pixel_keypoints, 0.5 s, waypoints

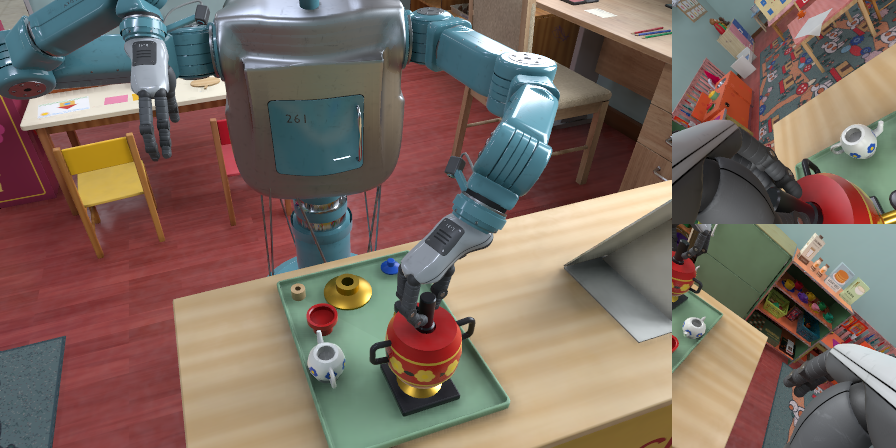R -262 -143 806, 3 79 61, 9 61 -79, 96, tips 15 -12 123, 21 106 124, 4 106 125. L 117 110 684, 3 79 61, 82 -37 44, 13, tips 15 -31 124, 22 -57 125, 4 -60 126. Base. Camera 682, -3 -79 -61

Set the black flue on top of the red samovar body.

L593527509591624504580634512t501489497i499505498m500506497 B500500500
